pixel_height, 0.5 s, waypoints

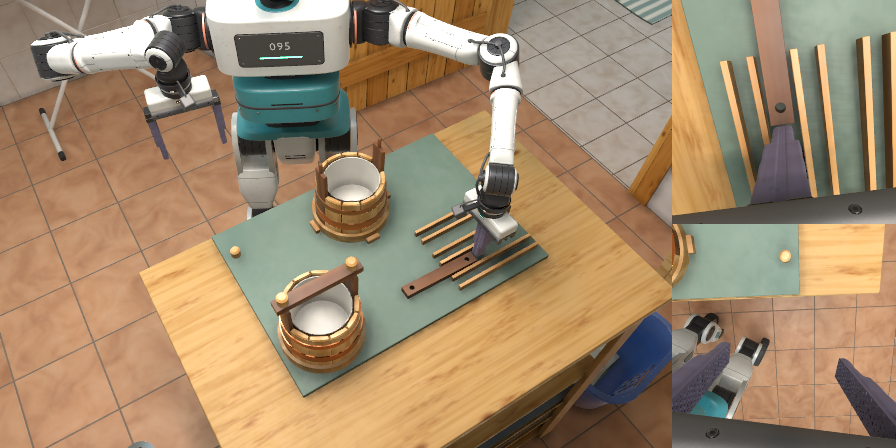R -343 1018 959, 0 100 0, -94 0 -34, 122. L 312 1236 809, 0 100 0, -50 0 87, 0. Base. Camera 1282, -2 81 58, 100 2 0

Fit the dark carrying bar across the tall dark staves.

R193143264500500500500 L458256064500500500542
